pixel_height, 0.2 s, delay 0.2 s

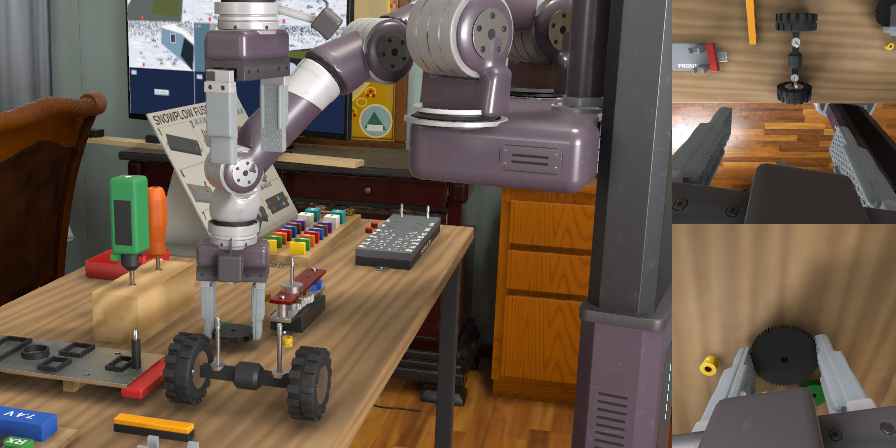R -135 435 1262, -1 100 0, -100 -1 1, 56. L -90 147 1022, 1 100 0, 44 0 90, 92. Base. Camera 461, 0 22 98, 100 -2 0

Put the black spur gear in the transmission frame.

R239270105500500499490 L249145315 B500500500
